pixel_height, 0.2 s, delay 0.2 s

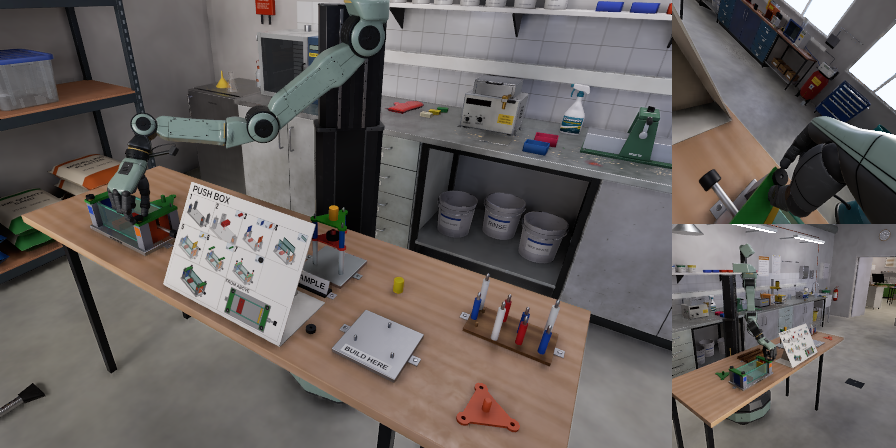R -575 606 1098, 0 100 0, -31 0 -95, 16, tips 20 31 149, 20 81 150, 8 52 89, -14 49 80. Base. Camera 734, 1 49 87, 100 -2 0

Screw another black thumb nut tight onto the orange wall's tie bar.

R137215127500500500492t499506500i500495500m500500500r500500500
